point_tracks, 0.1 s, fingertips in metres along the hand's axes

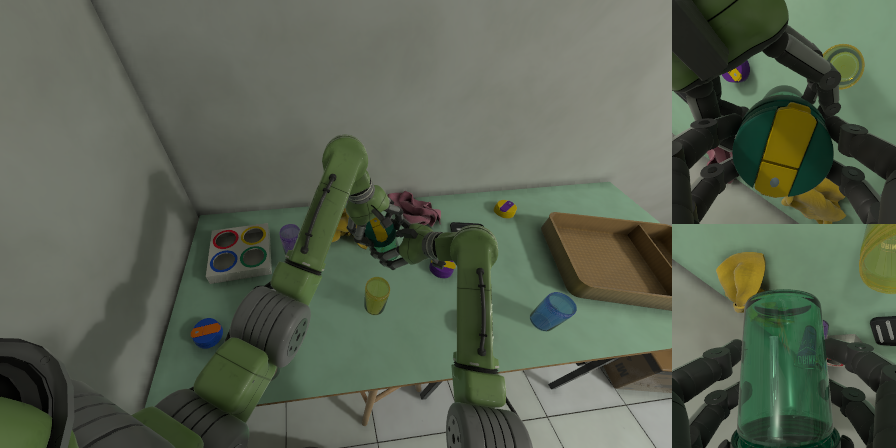R 129 48 761, -53 1 85, -50 80 -32, 55, tips 19 -35 146, 18 36 146, -18 36 146, -18 -35 146. L 107 15 715, 36 53 77, -82 57 -1, 60, tips 19 37 146, 18 -39 146, -18 -37 146, -18 36 146. Base. Camera 804, 0 -68 -73
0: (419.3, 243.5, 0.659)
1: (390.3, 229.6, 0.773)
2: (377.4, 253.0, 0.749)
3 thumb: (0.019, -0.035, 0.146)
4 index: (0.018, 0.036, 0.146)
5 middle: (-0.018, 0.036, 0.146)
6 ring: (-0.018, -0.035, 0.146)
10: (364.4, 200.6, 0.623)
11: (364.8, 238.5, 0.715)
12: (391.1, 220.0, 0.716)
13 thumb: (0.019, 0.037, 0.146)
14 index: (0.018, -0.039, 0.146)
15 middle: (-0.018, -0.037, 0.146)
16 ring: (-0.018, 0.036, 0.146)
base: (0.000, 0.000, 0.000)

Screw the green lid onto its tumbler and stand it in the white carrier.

0: (420.7, 240.6, 0.662)
1: (388.3, 231.6, 0.772)
2: (379.5, 250.9, 0.750)
3 thumb: (0.019, 0.002, 0.131)
4 index: (0.019, -0.018, 0.120)
5 middle: (-0.017, -0.017, 0.121)
6 ring: (-0.017, 0.016, 0.122)
10: (364.2, 200.5, 0.625)
11: (365.2, 232.3, 0.725)
12: (390.7, 226.1, 0.708)
13 thumb: (0.017, 0.000, 0.133)
14 index: (0.024, 0.014, 0.121)
15 middle: (-0.012, 0.015, 0.123)
16 ring: (-0.012, -0.014, 0.124)
